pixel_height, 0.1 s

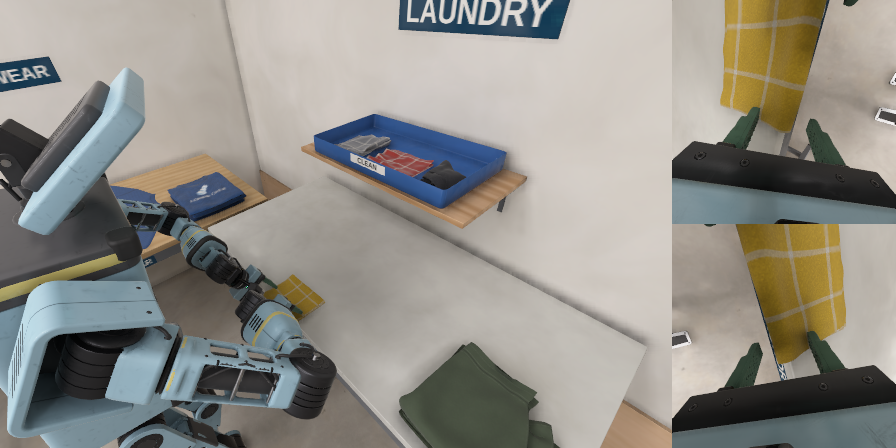R -190 856 657, 33 84 42, 64 -53 55, 64. L -289 854 768, 47 85 24, -65 52 -55, 66. Base. Camera 860, -3 59 80, 100 6 0

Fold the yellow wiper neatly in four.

R291319004500500500499 L266293005500500500494 B500500500
